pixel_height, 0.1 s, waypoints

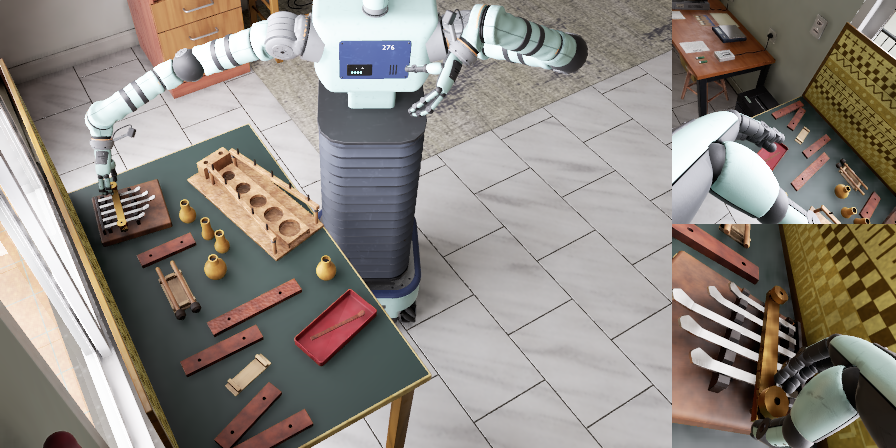R -670 1468 1326, 0 100 0, -8 0 -100, 37, tips 13 15 105, 18 64 105, 4 65 106. L 151 950 1126, -86 49 16, -6 -40 91, 81, tips 13 10 103, 18 -89 104, 3 -89 105. Base. Camera 1535, -1 78 62, 100 1 0

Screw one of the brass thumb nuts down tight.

R111184068500499501487t500507500i500495500m500494500 L410089584500500500500 B500500500
